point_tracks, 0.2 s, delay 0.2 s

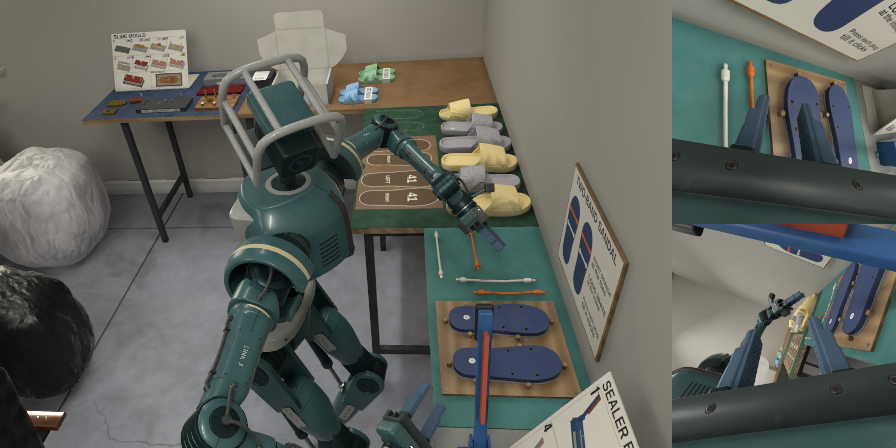R 182 337 1043, 57 -61 55, 56 78 29, 48. L 434 57 1448, 64 75 -16, -38 14 -91, 30. Base. Camera 1088, -9 -80 -60
0: (398.4, 451.5, 0.977)
1: (420.8, 386.4, 1.033)
2: (439.0, 410.7, 1.053)
10: (467.3, 210.9, 1.467)
11: (497.1, 246.1, 1.425)
12: (499.2, 242.9, 1.471)
base: (0.000, 0.000, 0.000)

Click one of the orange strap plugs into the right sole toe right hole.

0: (397.6, 429.8, 1.002)
1: (424.6, 384.7, 1.091)
2: (438.8, 410.1, 1.084)
10: (473.1, 208.3, 1.487)
11: (496.8, 247.2, 1.463)
12: (489.0, 247.6, 1.513)
